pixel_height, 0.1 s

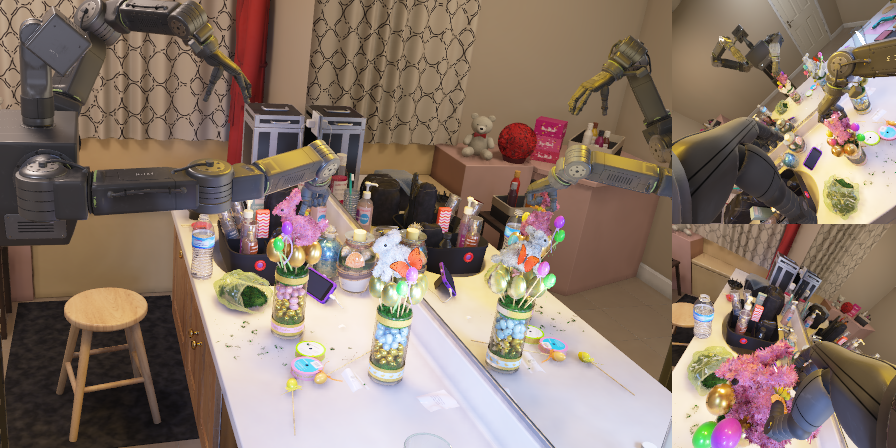R -15 632 1670, -19 98 3, 18 1 98, 18, tips 14 18 91, 14 60 92, 6 36 61, -8 34 55, -18 33 49. L -225 379 1725, 0 100 0, -95 0 -30, 81, tips 13 10 103, 18 -89 104, 3 -90 105, -11 -90 102, -24 -88 86. Camera 978, 4 36 93, 99 -10 0

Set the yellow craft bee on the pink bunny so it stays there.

R303213344500500500498t500501499i500498500m500500499r500500500l501500499 L226098599500500500500
